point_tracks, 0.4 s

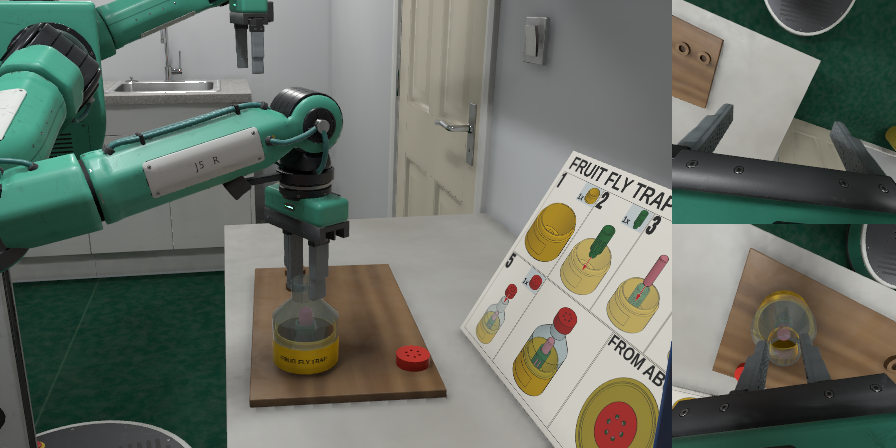R -38 76 856, -1 95 32, -65 -24 72, 35. L -163 -302 1276, -1 95 31, -35 -29 89, 110. Camera 461, 0 -95 -31
0: (304.4, 191.6, 0.818)
1: (318.7, 289.7, 0.837)
2: (291.9, 276.3, 0.876)
10: (246.6, -3.7, 1.238)
11: (241.0, 60.5, 1.334)
12: (257.5, 66.4, 1.218)

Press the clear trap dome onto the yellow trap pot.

0: (304.8, 195.1, 0.819)
1: (323.4, 295.2, 0.831)
2: (288.3, 277.5, 0.883)
10: (246.7, -3.6, 1.238)
11: (241.1, 60.6, 1.334)
12: (257.6, 66.5, 1.218)
